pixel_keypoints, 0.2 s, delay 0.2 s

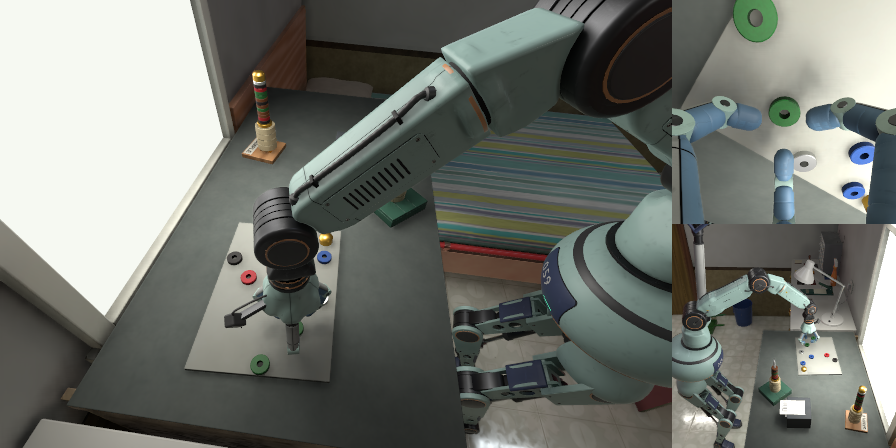R -74 174 557, -5 67 74, -11 -74 66, 41, tips 0 -29 133, 25 14 133, -25 14 132. Base. Camera 573, 5 -67 -74

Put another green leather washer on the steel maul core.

R455601533459678525458626529t500500500i501500500m500500500 B500500500
